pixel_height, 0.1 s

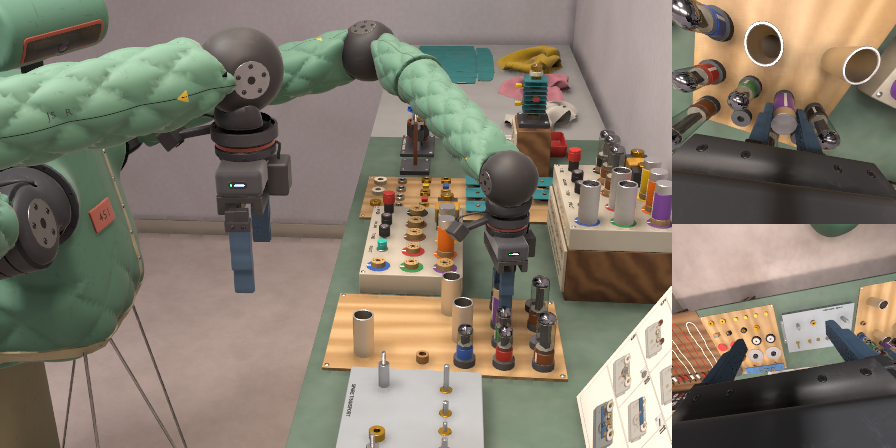R -104 446 879, 0 100 0, 7 0 100, 110. L 252 736 1277, 0 100 0, -5 0 100, 30. Base. Camera 793, -1 42 91, 100 3 0

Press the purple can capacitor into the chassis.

R253254347 L501293061500500500472 B500500500
